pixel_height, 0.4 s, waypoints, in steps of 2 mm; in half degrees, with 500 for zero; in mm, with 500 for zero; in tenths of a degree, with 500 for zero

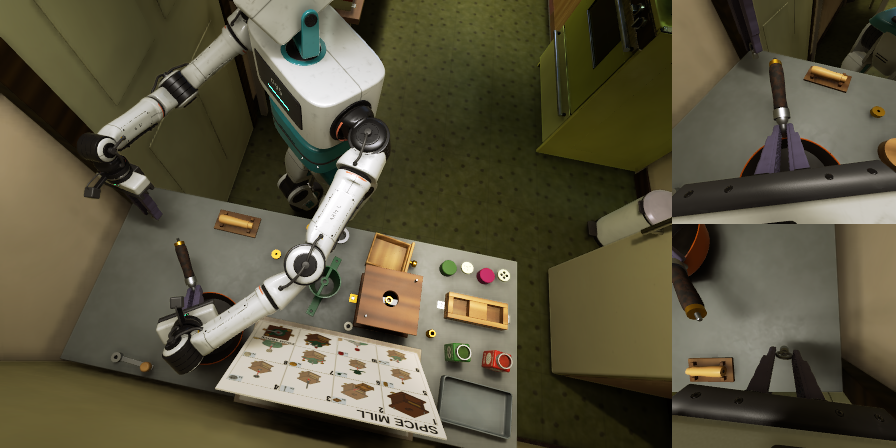R -492 951 408, 8 98 -19, -90 15 40, 30. L -334 953 177, -25 74 62, 93 0 37, 11. Base. Camera 1866, 5 93 37, 100 -5 0

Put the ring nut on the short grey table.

R152213440523542505470 L194291458501500500489 B500500500
